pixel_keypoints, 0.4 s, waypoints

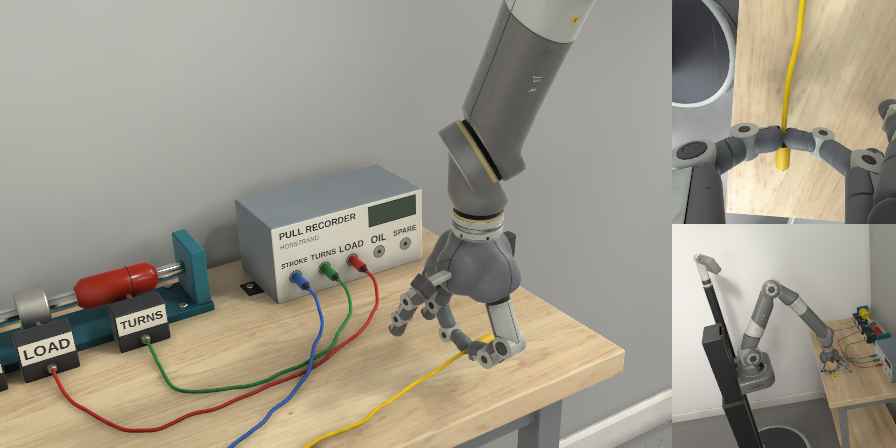R 170 164 1023, 3 89 45, -61 -34 71, 0, tips 0 -13 157, 30 104 171, 0 10 158, -30 105 171. Camera 624, -5 -91 -42

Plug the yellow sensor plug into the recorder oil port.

R629530518625644534608634528t500520487i500490505m500470478r500494503
